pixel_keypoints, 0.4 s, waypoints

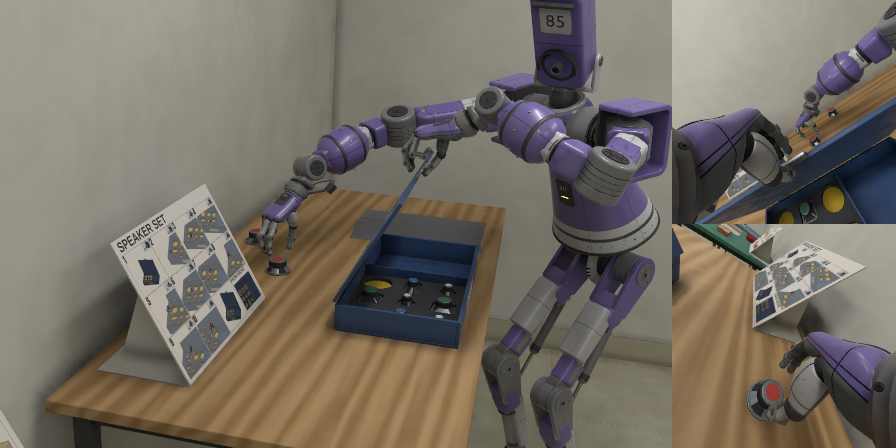R -145 59 1997, -10 96 26, -67 13 -73, 59, tips 15 9 124, 24 84 125, 7 84 125, -10 40 66. L 191 -129 1808, -31 87 37, 92 38 -12, 19, tips 15 -30 124, 24 -63 125, 6 -64 126, -10 -40 66. Base. Camera 771, 4 -95 -32

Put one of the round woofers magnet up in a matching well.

R446484505450549502433555509t500512500i500489500m500490500r500500500 L600343500587419500575411500t501498499i500499501m500500500r500500500 B500500500
